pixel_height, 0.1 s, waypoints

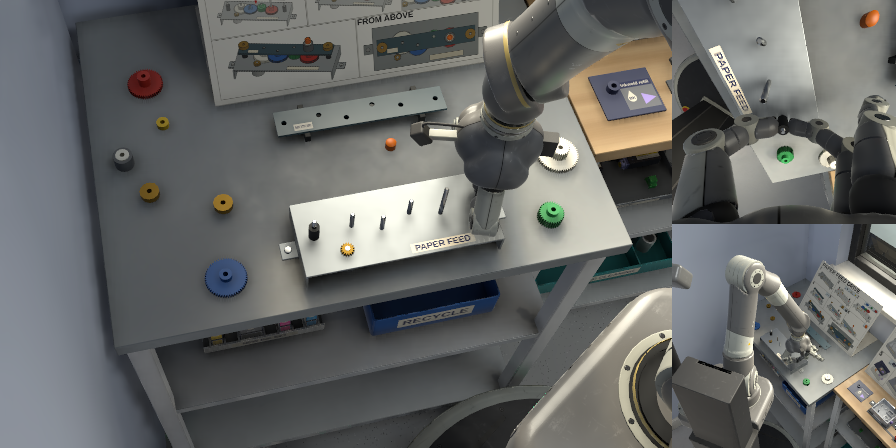R 219 955 574, 1 100 3, 11 -3 99, 9, tips 0 -18 157, 30 106 171, 0 14 159, -30 110 169. Base. Camera 1004, 3 87 49, 100 -4 0

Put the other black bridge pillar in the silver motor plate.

R477199040502500501497t500501500i500501499m500499500r500501499
